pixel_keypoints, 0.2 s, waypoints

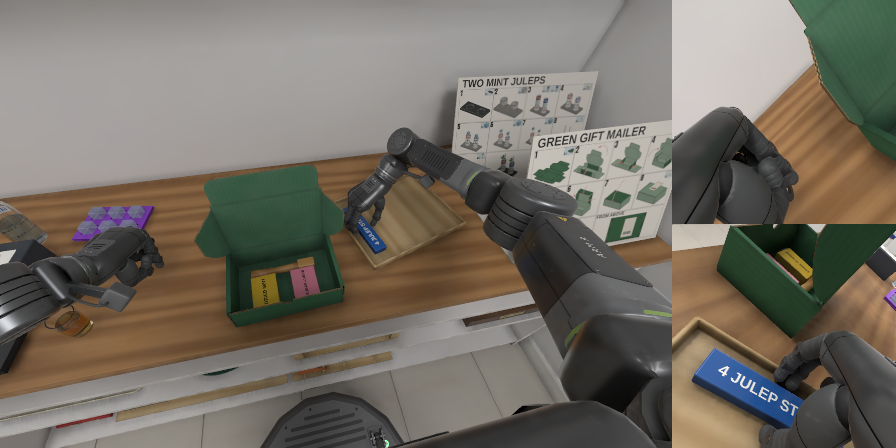R 74 4 728, -3 72 69, -88 31 -37, 43, tips 15 17 124, 24 76 126, 6 75 125, -10 40 66, -21 39 59. L -334 74 515, 1 42 91, -6 91 -42, 0, tips 21 -44 80, 18 -48 124, 6 -44 74, -10 -40 66, -22 -39 60. Base. Head -12 48. Camera 1385, 1 -64 -77

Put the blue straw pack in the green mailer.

R532447502538496503516508500t500499500i500501500m500502500r500500500l499500500 L273523501319565501323550501t500500500i499499500m500500500r500500500l500500500 B499500500 E501500
